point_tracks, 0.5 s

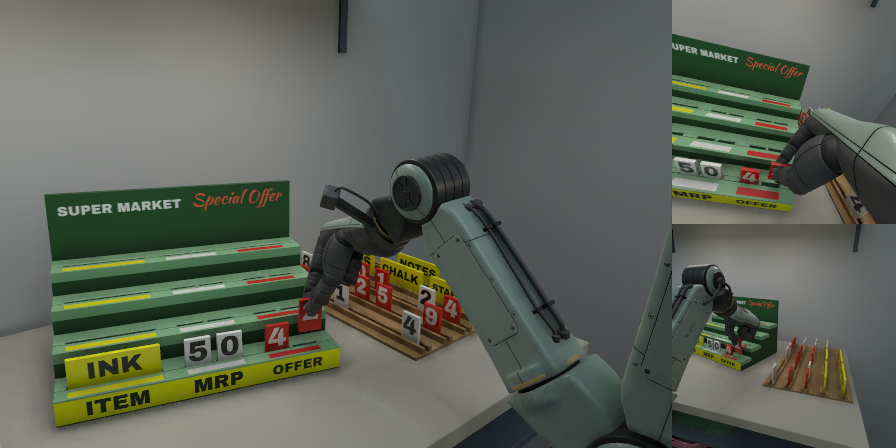R -33 108 771, -43 87 25, -18 -35 92, 0, tips 19 44 148, 22 63 150, 8 54 76, -13 52 68. Base. Camera 416, 3 -96 -27
0: (348.6, 225.7, 0.742)
1: (312.7, 301.9, 0.762)
2: (310.8, 295.2, 0.780)
3: (0.019, 0.044, 0.148)
4: (0.022, 0.063, 0.150)
5: (0.008, 0.054, 0.076)
6: (-0.013, 0.052, 0.068)
base: (0.000, 0.000, 0.000)

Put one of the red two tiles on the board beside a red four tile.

0: (344.1, 235.2, 0.745)
1: (308.7, 311.4, 0.763)
2: (306.2, 304.6, 0.782)
3: (0.022, 0.058, 0.144)
4: (0.025, 0.048, 0.144)
5: (0.008, 0.053, 0.076)
